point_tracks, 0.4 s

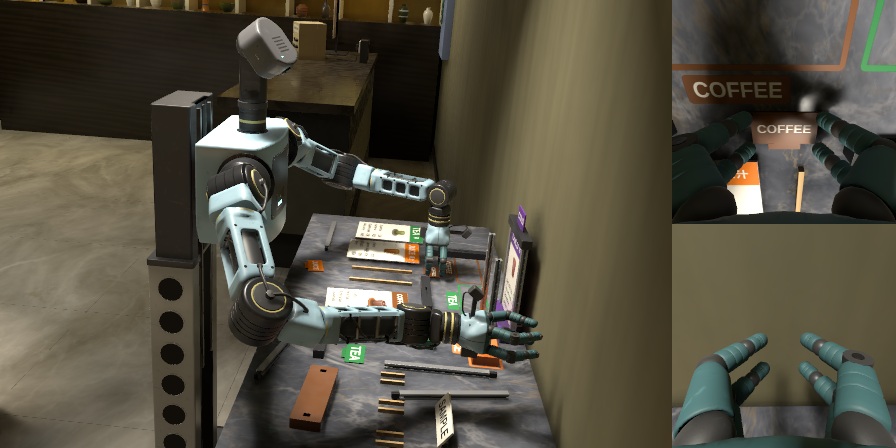R 362 213 1302, 99 11 -8, -11 32 -94, 33, tips 18 -25 130, 19 25 131, -19 25 131, -19 -25 131. L 277 125 1974, -5 94 34, -11 33 -94, 62, tips 19 39 123, 19 -39 123, -19 -39 122, -19 39 122. Base. Camera 782, 5 -94 -34
0: (464.7, 329.2, 1.312)
1: (527.4, 330.6, 1.327)
2: (531.7, 344.2, 1.277)
3: (0.018, -0.025, 0.130)
4: (0.019, 0.025, 0.131)
5: (-0.019, 0.025, 0.131)
6: (-0.019, -0.025, 0.131)
10: (437.4, 227.4, 1.934)
11: (433.6, 273.1, 1.936)
12: (432.8, 261.9, 2.013)
13: (0.019, 0.039, 0.123)
14: (0.019, -0.039, 0.123)
15: (-0.019, -0.039, 0.122)
16: (-0.019, 0.039, 0.122)
base: (0.000, 0.000, 0.000)

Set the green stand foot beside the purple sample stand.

3: (0.018, -0.025, 0.131)
6: (-0.019, -0.024, 0.131)
10: (438.4, 219.9, 1.926)
11: (434.5, 265.8, 1.928)
12: (433.7, 254.7, 2.005)
14: (0.019, -0.040, 0.123)
15: (-0.019, -0.039, 0.124)
16: (-0.019, 0.040, 0.124)
